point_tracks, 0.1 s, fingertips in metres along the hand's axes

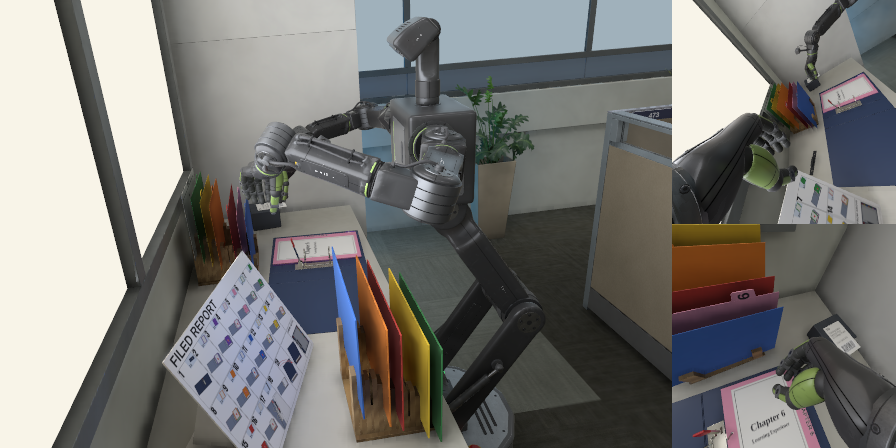R -191 -87 1788, 6 100 -6, -73 8 67, 12, tips 15 34 125, 21 60 125, 4 61 125, -13 61 122, -28 63 109. L -146 -47 1147, -4 81 58, 42 54 -73, 29, tips 15 -25 124, 21 -69 125, 4 -69 125, -12 -70 122, -27 -72 109. Base. Camera 775, -7 -92 -38
0: (278.0, 163.3, 1.795)
1: (282.8, 197.2, 1.777)
2: (276.7, 198.3, 1.799)
3 thumb: (0.015, 0.034, 0.125)
4 index: (0.021, 0.060, 0.125)
5 middle: (0.004, 0.061, 0.125)
6 ring: (-0.013, 0.061, 0.122)
7 little: (-0.028, 0.063, 0.109)
10: (266.8, 153.3, 1.078)
11: (272.6, 207.4, 1.129)
12: (265.4, 196.0, 1.165)
13 thumb: (0.015, -0.025, 0.124)
14 index: (0.021, -0.069, 0.125)
15 middle: (0.004, -0.069, 0.125)
16 ring: (-0.012, -0.070, 0.122)
17 little: (-0.027, -0.072, 0.109)
base: (0.000, 0.000, 0.000)

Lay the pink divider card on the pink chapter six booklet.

0: (272.6, 159.6, 1.751)
1: (276.6, 195.2, 1.749)
2: (269.0, 195.2, 1.765)
4 index: (0.021, 0.061, 0.126)
7 little: (-0.027, 0.063, 0.109)
10: (266.9, 153.2, 1.078)
11: (272.6, 207.3, 1.129)
12: (265.4, 196.0, 1.165)
14 index: (0.021, -0.068, 0.126)
17 little: (-0.027, -0.071, 0.109)
